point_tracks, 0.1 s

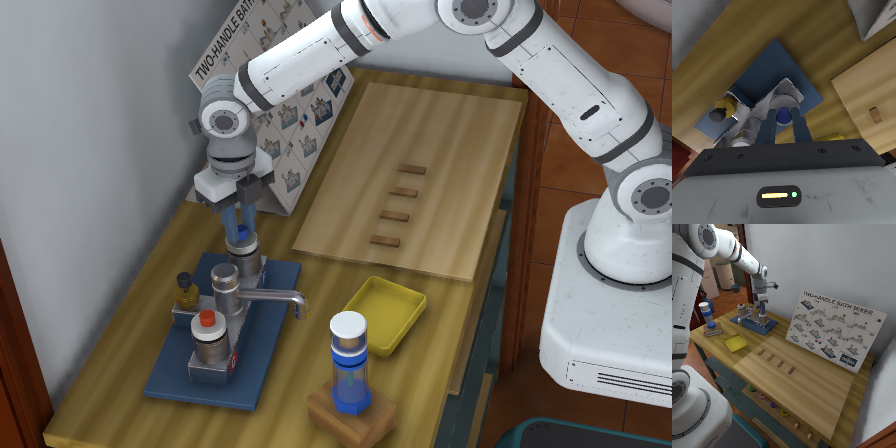R -144 7 1686, 3 75 66, 74 -46 49, 21. Camera 1230, -3 -76 -65
0: (232.1, 164.6, 1.608)
1: (228.6, 233.7, 1.676)
2: (250.0, 221.2, 1.697)

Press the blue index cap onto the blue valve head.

0: (232.3, 166.4, 1.610)
1: (231.5, 233.7, 1.681)
2: (247.4, 224.4, 1.696)
